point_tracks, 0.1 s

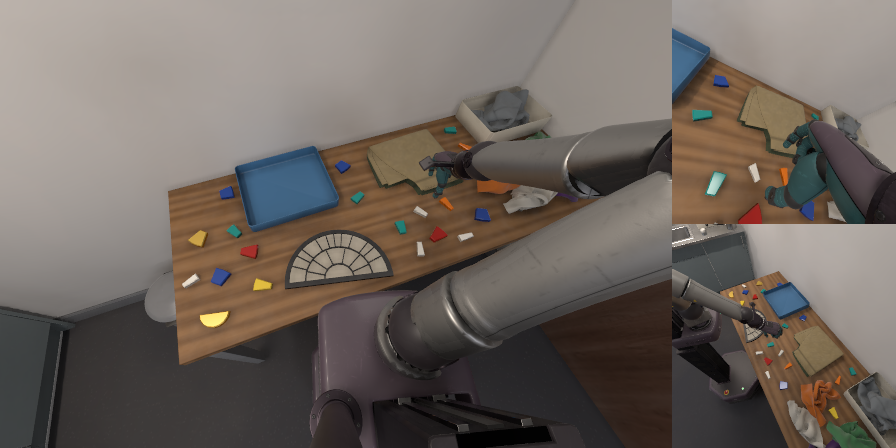R 279 -117 756, -1 50 86, 2 -86 50, 42, tips 15 7 124, 16 86 125, 6 43 74, -10 40 66, -22 39 59. Base. Camera 803, 0 -49 -87
0: (448.7, 150.8, 0.652)
1: (434.7, 190.6, 0.740)
2: (431.0, 173.4, 0.771)
3: (0.015, 0.007, 0.124)
4: (0.016, 0.086, 0.125)
5: (0.006, 0.043, 0.074)
6: (-0.010, 0.040, 0.066)
7: (-0.022, 0.039, 0.059)
base: (0.000, 0.000, 0.000)

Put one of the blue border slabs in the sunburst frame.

0: (434.6, 148.3, 0.676)
1: (421.9, 185.9, 0.767)
2: (420.7, 171.3, 0.794)
3: (0.015, 0.011, 0.124)
4: (0.016, 0.081, 0.125)
5: (0.006, 0.043, 0.075)
6: (-0.010, 0.039, 0.066)
7: (-0.021, 0.039, 0.059)
